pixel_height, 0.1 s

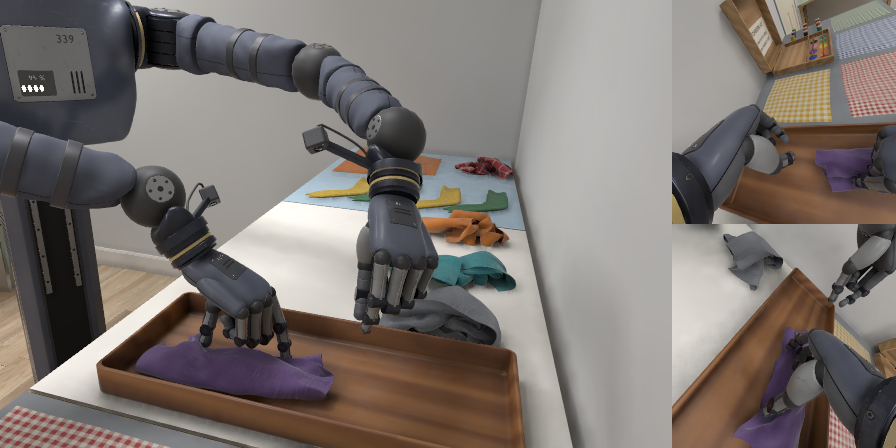R -103 371 547, 0 100 0, 97 0 -24, 68, tips 15 -10 123, 15 101 125, 6 44 74, -10 40 66, -21 39 60. L 42 282 483, -22 97 -12, -21 8 98, 6, tips 15 -32 124, 16 -62 125, 6 -44 75, -10 -40 66, -22 -39 60. Base. Camera 401, 1 34 94, 100 -4 0

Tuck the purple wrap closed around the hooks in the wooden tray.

R245344031500500500497t500500500i500494501m500500501r500500500l500500500 L364314119500500500501t500500500i500500500m500500499r500500500l500500500 B500500500
